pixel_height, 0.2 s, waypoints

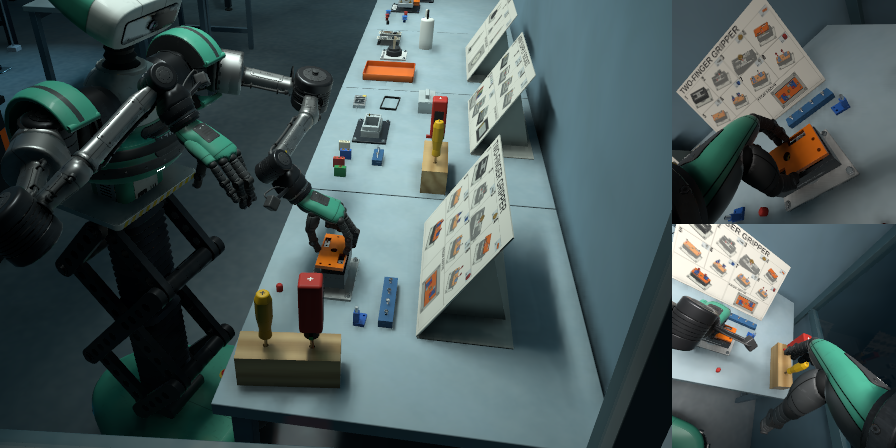R -206 584 993, -1 100 0, 90 1 -43, 96, tips 15 -12 123, 21 106 124, 4 106 125, -13 107 122, -28 104 102. L -6 796 1105, 11 99 0, -98 11 17, 50, tips 14 -16 124, 23 -79 125, 7 -82 125, -10 -42 56, -22 -38 54. Base. Camera 883, 0 55 83, 100 0 0

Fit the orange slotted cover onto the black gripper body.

R222189299 L331248085500500500485t501487498i500506499m500510498r500501500l501500500 B500500500
